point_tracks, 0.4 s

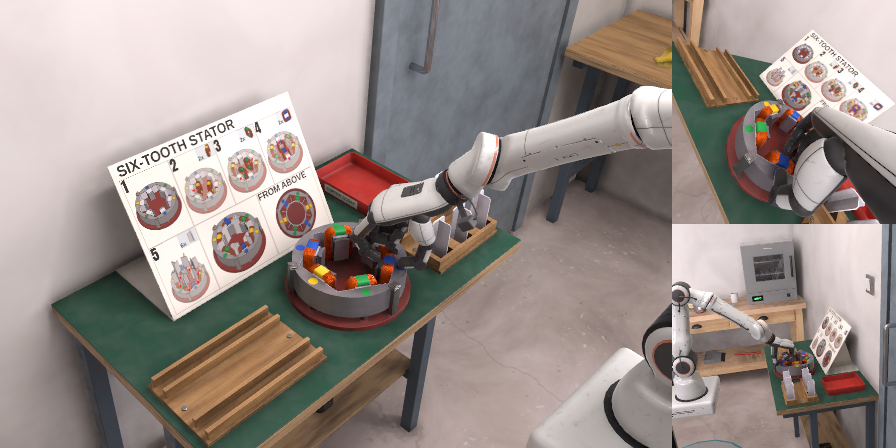R 100 75 1376, -10 78 62, -96 -25 15, 16, tips 24 40 154, 24 94 157, 9 61 105, -14 57 93, -30 56 84. Base. Camera 961, 4 -79 -61
0: (397.7, 212.7, 1.301)
1: (397.1, 265.0, 1.373)
2: (378.6, 260.1, 1.379)
3: (0.024, 0.040, 0.154)
4: (0.024, 0.094, 0.157)
5: (0.009, 0.061, 0.105)
6: (-0.014, 0.057, 0.093)
7: (-0.030, 0.056, 0.084)
base: (0.000, 0.000, 0.000)

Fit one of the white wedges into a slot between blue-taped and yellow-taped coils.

0: (399.5, 200.8, 1.286)
1: (398.7, 254.3, 1.358)
2: (380.1, 249.5, 1.363)
4: (0.024, 0.093, 0.157)
7: (-0.030, 0.056, 0.085)
